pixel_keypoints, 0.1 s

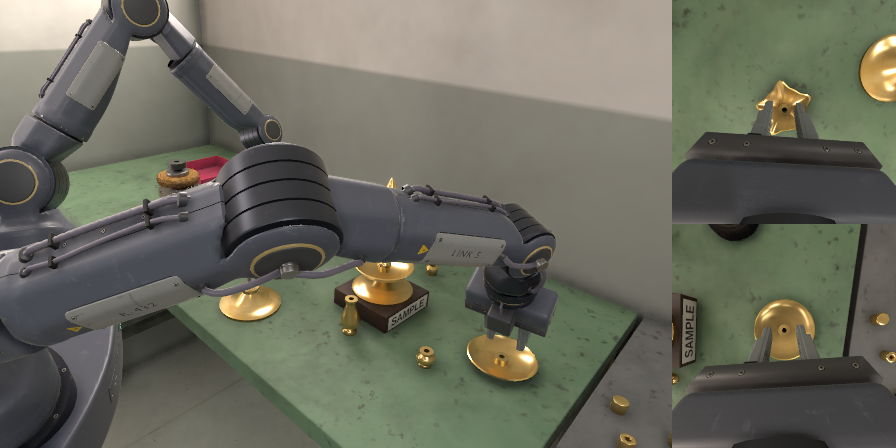R 259 169 720, 21 67 71, 82 27 -51, 34. L -99 25 1023, 25 95 18, -65 30 -69, 31. Base. Camera 510, 4 -90 -43

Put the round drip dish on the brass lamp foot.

R672607516651662513687683514 L438436500 B500500500
